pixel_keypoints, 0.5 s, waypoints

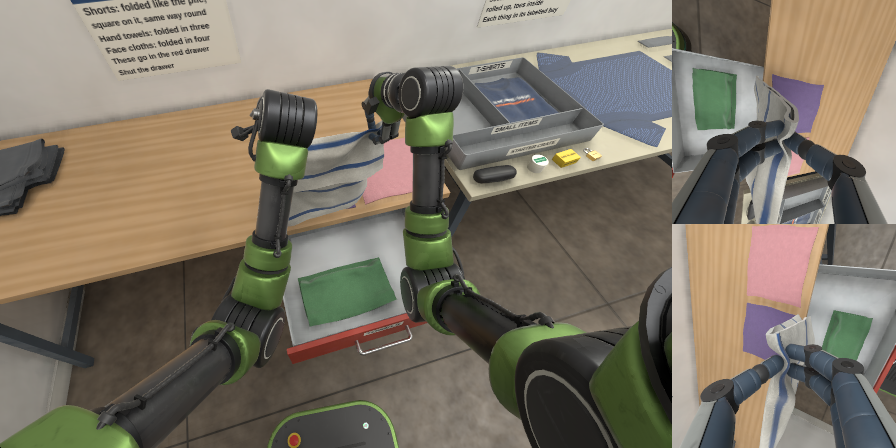R 87 -213 728, -11 24 97, 51 85 -15, 1, tips 0 -9 142, 12 10 144, -12 9 144. L -118 -161 692, -10 24 96, -33 -92 19, 0, tips 0 8 142, 12 -8 144, -12 -8 144. Base. Head -10 55. Camera 1670, 0 -57 -82

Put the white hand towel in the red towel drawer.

R543387658531415634533423636t500516491i500486494m500488494 L450417668451439642453454641t500483491i500512495m500514494 B500500500 E500501
